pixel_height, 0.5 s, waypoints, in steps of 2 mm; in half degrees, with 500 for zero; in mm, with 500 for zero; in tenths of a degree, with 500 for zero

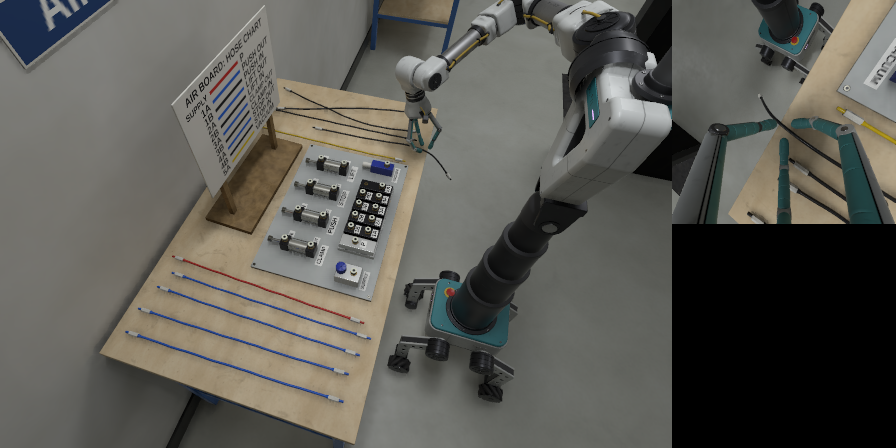R 305 964 981, 29 95 -10, -90 31 30, 26, tips 0 -19 200, 17 10 199, -17 10 199. Base. Camera 1841, 0 83 56, 100 1 0

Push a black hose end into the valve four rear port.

R443156425502498507501t500500500i500500500m499500500 B500500500
